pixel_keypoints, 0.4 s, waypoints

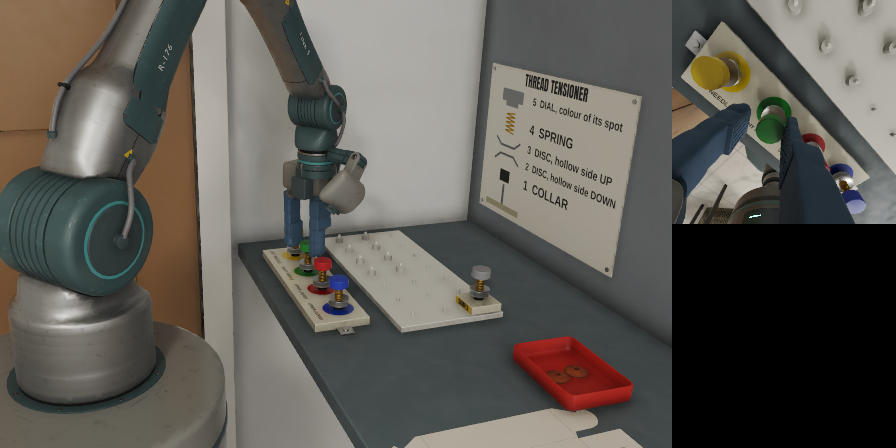R -37 42 1245, -3 94 33, 76 23 -61, 39. Base. Camera 517, 2 -94 -33

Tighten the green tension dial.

R479434500474531491481536510 B500500500
